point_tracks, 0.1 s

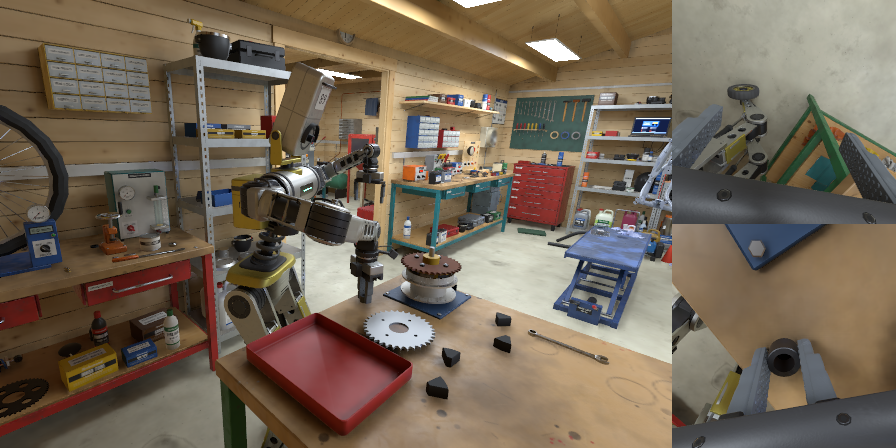R 87 221 1064, -3 97 26, 47 24 -85, 27. L 144 -110 1550, -3 97 26, 89 14 -43, 110. Base. Camera 500, 3 -97 -26
0: (365.6, 258.6, 1.033)
1: (359.5, 292.6, 1.084)
2: (367.9, 299.0, 1.044)
10: (369.2, 170.8, 1.519)
11: (381.6, 199.7, 1.522)
12: (354.2, 196.4, 1.577)
base: (0.000, 0.000, 0.000)

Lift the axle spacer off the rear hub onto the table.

0: (365.5, 258.5, 1.033)
1: (358.5, 291.8, 1.089)
2: (368.9, 299.7, 1.040)
10: (369.1, 170.8, 1.519)
11: (381.5, 199.8, 1.522)
12: (354.1, 196.5, 1.577)
